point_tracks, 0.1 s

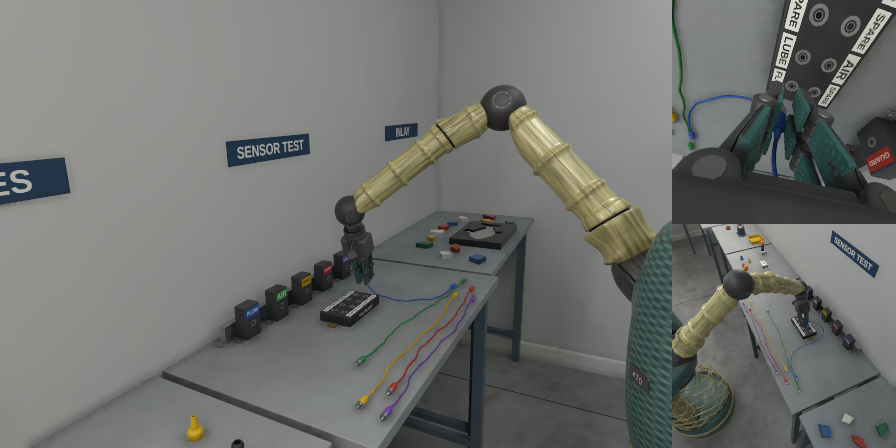R 88 157 1416, 21 84 50, -85 -9 52, 13. Base. Camera 590, -4 -97 -23
0: (356.3, 242.2, 1.356)
1: (368.4, 275.2, 1.407)
2: (358.9, 273.6, 1.424)
base: (0.000, 0.000, 0.000)

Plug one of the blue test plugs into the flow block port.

0: (356.3, 243.0, 1.357)
1: (366.6, 275.7, 1.411)
2: (360.7, 274.7, 1.422)
